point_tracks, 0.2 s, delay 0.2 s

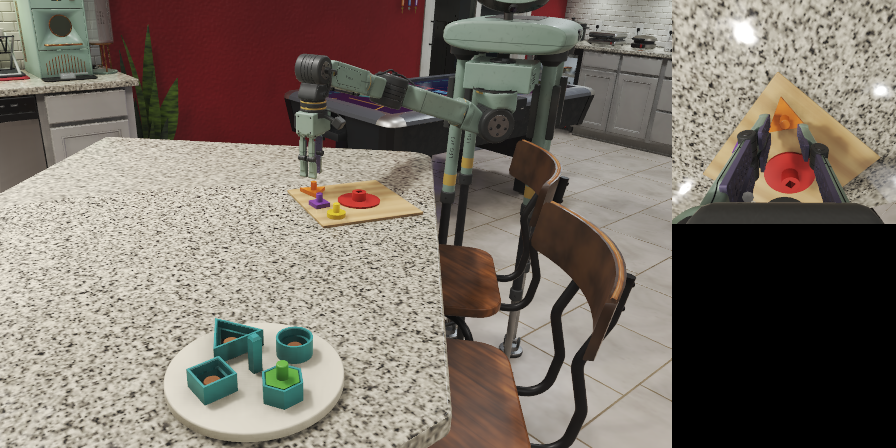R -58 -142 1476, -2 92 39, 48 -33 81, 34. Base. Camera 514, 2 -92 -38
0: (312.4, 120.5, 1.430)
1: (306.7, 170.0, 1.454)
2: (317.7, 164.6, 1.498)
base: (0.000, 0.000, 0.000)

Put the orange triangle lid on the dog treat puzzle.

0: (312.7, 122.3, 1.432)
1: (306.8, 171.7, 1.456)
2: (317.8, 166.4, 1.500)
